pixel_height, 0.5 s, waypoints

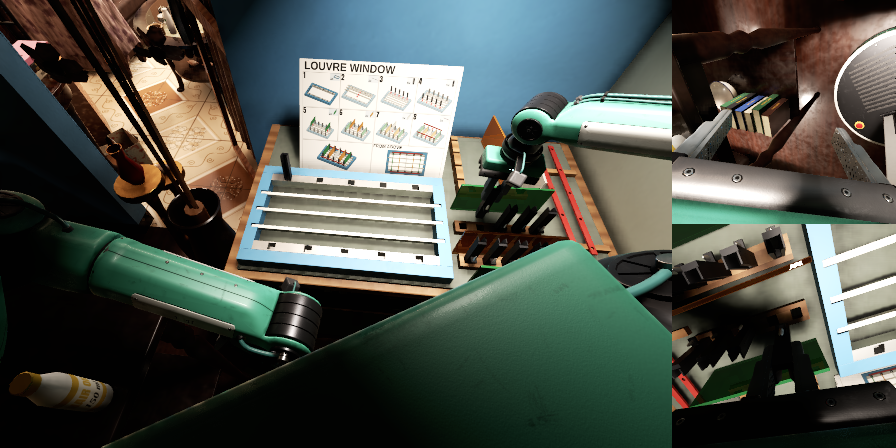R 355 561 464, 0 100 0, -97 0 24, 17. L -160 622 125, -48 87 -3, 82 44 -36, 110. Base. Head -24 55. Camera 713, 0 83 56, 100 0 0

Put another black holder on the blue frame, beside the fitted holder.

R447177170499584500483 L248357090500500500500 B500500500 E498496
